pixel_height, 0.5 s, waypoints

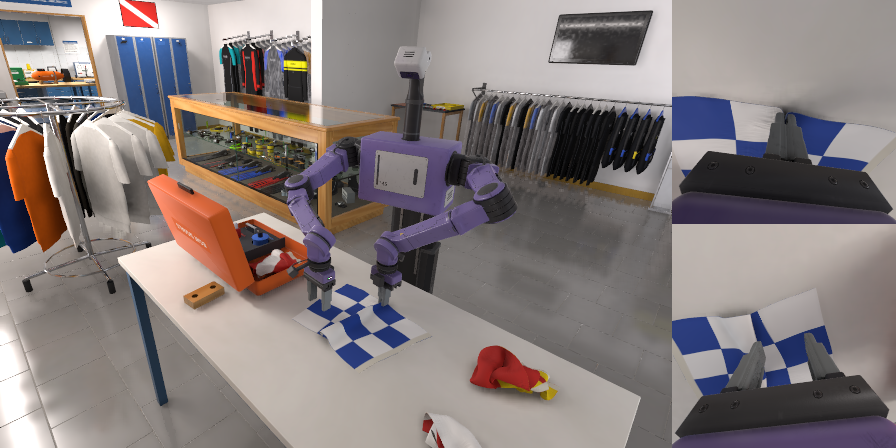R -36 698 965, 0 100 1, -66 0 75, 56. L 177 754 1049, 0 100 0, 66 0 -75, 3. Base. Camera 776, 1 41 91, 100 -2 0

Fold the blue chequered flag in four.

R333315056499500500500 L390295023500500500501 B500500500
